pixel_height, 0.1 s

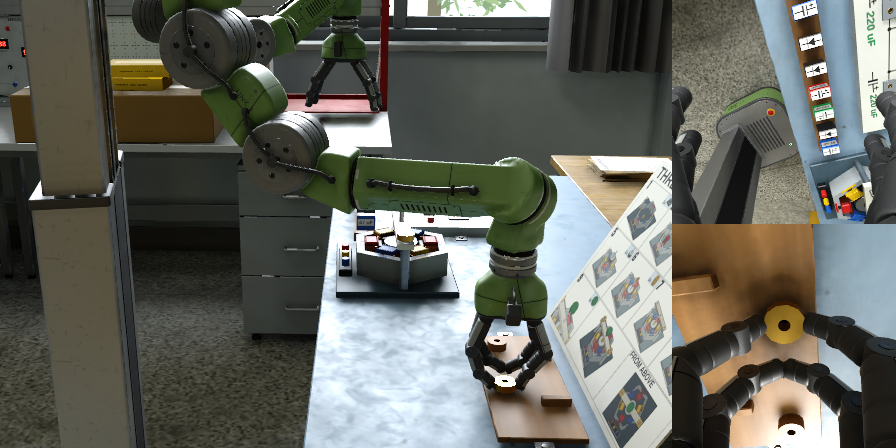R 228 549 968, 0 100 0, -99 0 14, 22, tips 18 -18 146, 18 20 146, -18 5 142, -18 -7 142. L 17 333 1772, 0 100 0, 95 0 -32, 126, tips 18 74 147, 18 -74 147, -18 -74 147, -18 74 147. Base. Camera 574, 0 33 94, 100 0 0

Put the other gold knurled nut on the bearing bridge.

R504365034500500500485t500516494i500477491m500492495r500509495 L343101241 B500500500
